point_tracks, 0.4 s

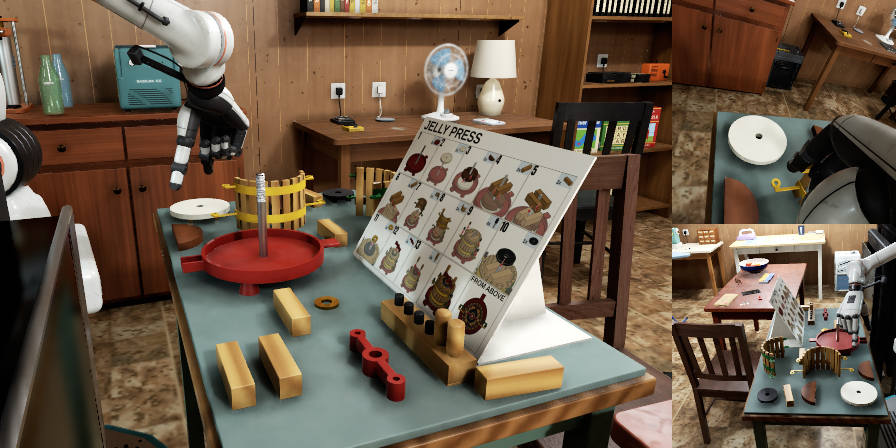R -278 -101 1098, -25 92 31, 16 -27 95, 97, tips 21 -16 175, 22 143 178, 9 62 106, -14 57 93, -31 55 85. Base. Camera 414, 0 -95 -31
0: (204.6, 112.0, 1.061)
1: (181.2, 177.5, 1.042)
2: (205.3, 166.5, 1.153)
3: (0.021, -0.016, 0.175)
4: (0.022, 0.143, 0.178)
5: (0.009, 0.062, 0.106)
6: (-0.014, 0.057, 0.093)
7: (-0.031, 0.055, 0.085)
base: (0.000, 0.000, 0.000)

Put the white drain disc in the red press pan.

0: (208.1, 128.2, 1.162)
1: (188.7, 188.5, 1.141)
2: (202.2, 176.2, 1.252)
3: (0.021, -0.015, 0.175)
4: (0.022, 0.148, 0.176)
6: (-0.014, 0.057, 0.094)
7: (-0.030, 0.056, 0.085)
